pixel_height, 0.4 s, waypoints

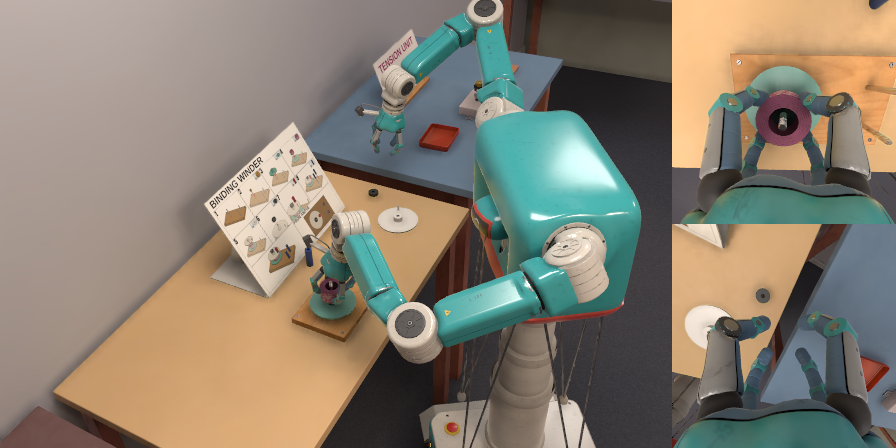R 62 1067 1670, -18 98 10, 75 7 65, 44, tips 0 -28 123, 29 0 123, 0 29 123, -29 0 124. L -92 1139 1180, -26 96 13, -26 -20 95, 47, tips 0 29 123, 30 0 123, 0 -32 123, -32 0 123. Base. Camera 1216, -4 62 78, 100 7 0

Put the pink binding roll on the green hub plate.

R384145149500499500499t500501500i500500500m500500500r500500500 L331290068502501500486t500488496i485499495m498518494r518499494 B500500499
